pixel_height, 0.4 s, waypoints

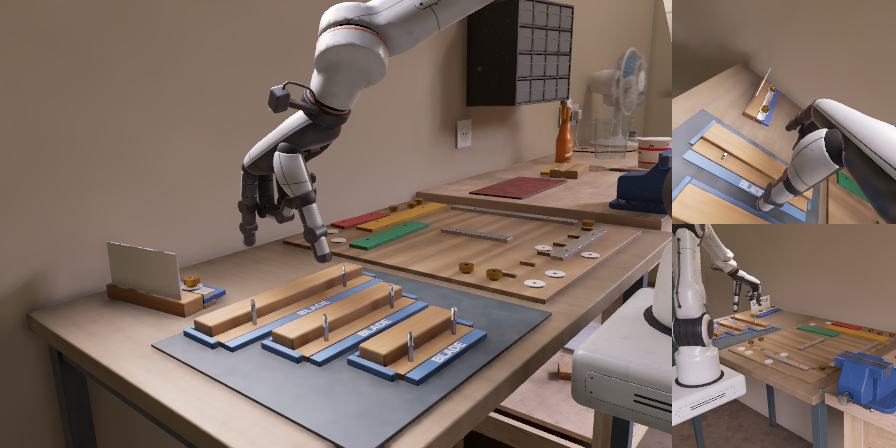R -85 214 784, 2 100 0, -73 2 68, 92, tips 22 -11 177, 23 144 178, 8 61 114, -14 57 94, -31 55 84. Camera 317, -1 24 97, 100 4 0

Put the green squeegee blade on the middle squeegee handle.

R282241102500500500507t499496499i499505498m501501492r500500500l500500500
